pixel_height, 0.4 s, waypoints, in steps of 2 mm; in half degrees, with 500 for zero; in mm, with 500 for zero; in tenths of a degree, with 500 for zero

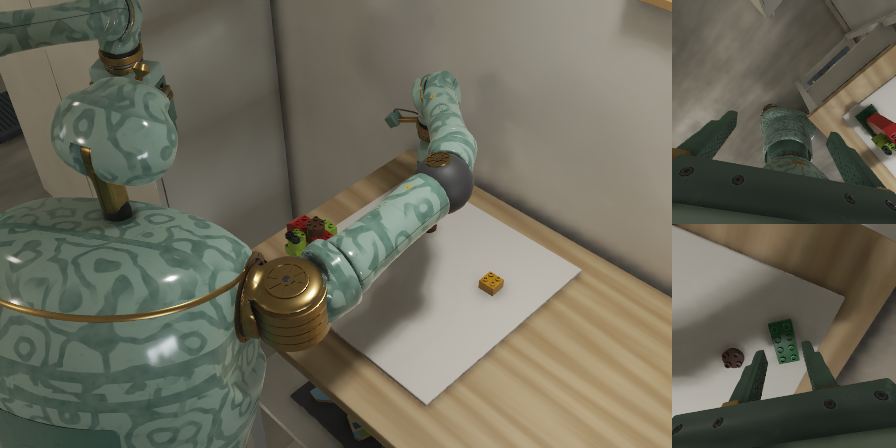R 148 1010 1218, 0 100 -1, 23 1 97, 43. L -374 786 1132, 0 100 0, 97 0 -25, 110. Base. Camera 1822, -3 67 74, 100 4 0

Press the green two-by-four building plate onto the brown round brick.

R431185404500500500500 L139125518 B500500500
